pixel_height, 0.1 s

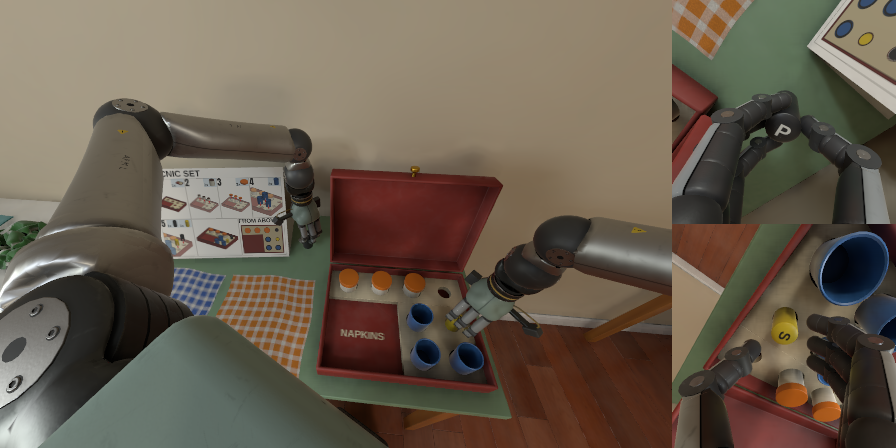R 320 575 250, -5 100 8, -78 1 -62, 45, tips 0 -32 145, 23 30 147, 0 30 147, -23 30 147. L -94 581 513, 0 100 0, -56 0 83, 29, tips 0 24 144, 23 -3 146, 0 -23 147, -23 -6 146. Base. Head 32 46. Camera 680, 0 72 69, 100 0 0

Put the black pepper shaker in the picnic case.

R479315124498497498499t500501500i500500500m500501500r500500500 L303241115500500500485t500492498i500502499m500508498r500502500 B500500500 E499500
